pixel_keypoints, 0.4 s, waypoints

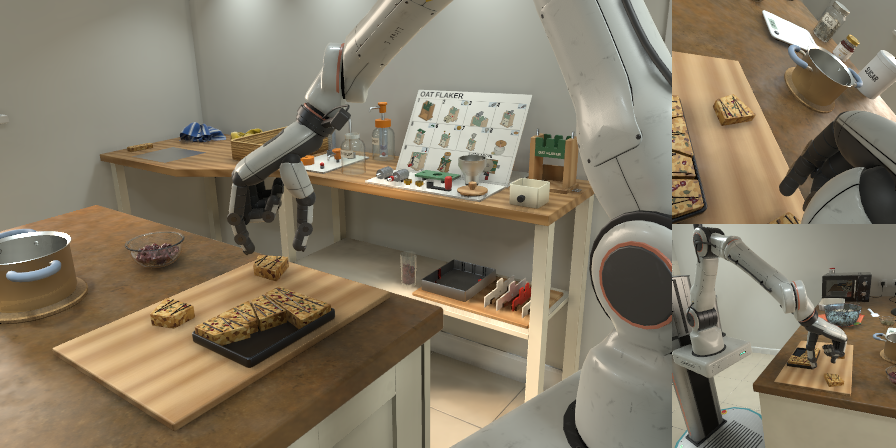R -101 28 1002, 6 95 30, -100 6 1, 38, tips 21 26 177, 21 108 179, 9 62 105, -14 57 93, -30 56 84. Base. Camera 430, -5 -94 -32

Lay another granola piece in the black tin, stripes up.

R425425544449528539413527549t499500500i500500500m499500499r500500499l500500500 B500500500
